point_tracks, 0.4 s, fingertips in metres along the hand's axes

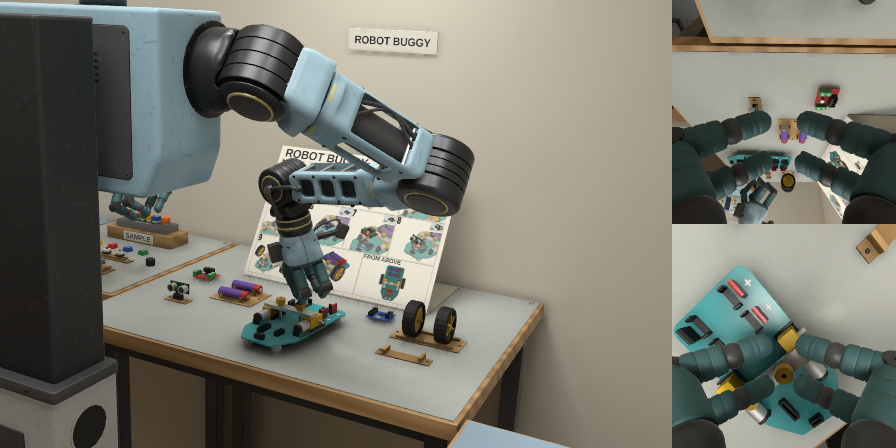R -43 136 1326, 18 93 32, 31 25 -92, 15, tips 19 -15 109, 19 16 109, -19 15 109, -19 -15 109. L -380 -8 1548, 32 94 6, 45 -21 87, 16, tips 19 16 109, 19 -16 109, -19 -16 109, -19 16 109. Base. Camera 534, 4 -97 -25
0: (296.6, 237.4, 1.288)
1: (307.7, 297.7, 1.342)
2: (313.4, 304.6, 1.310)
3 thumb: (0.019, -0.015, 0.109)
4 index: (0.019, 0.016, 0.109)
5 middle: (-0.019, 0.015, 0.109)
6 ring: (-0.019, -0.015, 0.109)
10: (127.6, 163.1, 1.541)
11: (153.6, 217.4, 1.564)
12: (141.7, 221.0, 1.532)
13 thumb: (0.019, 0.016, 0.109)
14 index: (0.019, -0.016, 0.109)
15 middle: (-0.019, -0.016, 0.109)
16 ring: (-0.019, 0.016, 0.109)
base: (0.000, 0.000, 0.000)

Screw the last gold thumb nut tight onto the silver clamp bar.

0: (300.2, 239.3, 1.282)
1: (292.3, 297.6, 1.342)
2: (311.7, 299.7, 1.336)
3 thumb: (0.019, -0.016, 0.109)
6 ring: (-0.019, -0.016, 0.109)
10: (127.7, 163.1, 1.541)
11: (153.7, 217.4, 1.564)
12: (141.8, 221.0, 1.532)
13 thumb: (0.019, 0.017, 0.109)
14 index: (0.019, -0.017, 0.109)
15 middle: (-0.019, -0.017, 0.109)
16 ring: (-0.019, 0.017, 0.108)
